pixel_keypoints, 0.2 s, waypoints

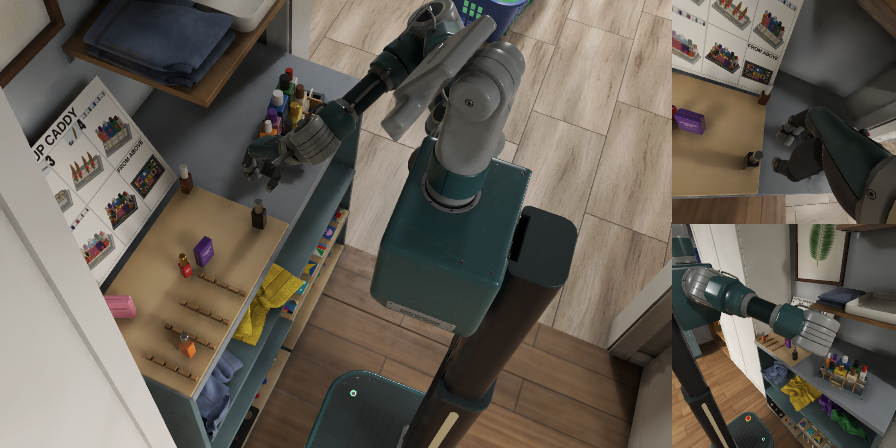R -155 -91 1455, -16 61 78, -72 -61 33, 27, tips 14 26 124, 24 67 126, 6 68 125, -10 40 66, -21 39 59. Base. Camera 1321, 6 -54 -84

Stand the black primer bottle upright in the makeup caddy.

R430383495429454493417431496t500500500i500500499m500500500r500499500l500500500 B500500500
